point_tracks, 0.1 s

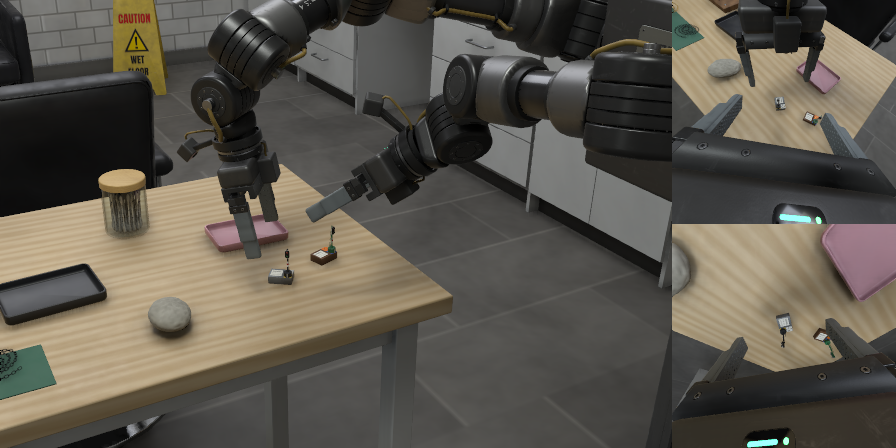R -108 10 1214, 20 89 40, 13 -43 89, 110. L 0 -34 1158, -74 42 52, 43 -31 85, 110. Camera 620, 1 -90 -44
0: (240.7, 153.4, 1.165)
1: (250.7, 250.6, 1.156)
2: (269.8, 211.1, 1.272)
10: (402.7, 158.3, 1.095)
11: (354.0, 185.8, 1.213)
12: (313.9, 212.2, 1.102)

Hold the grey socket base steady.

0: (240.5, 155.2, 1.166)
1: (250.6, 252.4, 1.157)
2: (269.7, 212.7, 1.272)
10: (392.6, 175.8, 1.120)
11: (336.2, 196.9, 1.231)
12: (308.1, 232.7, 1.118)
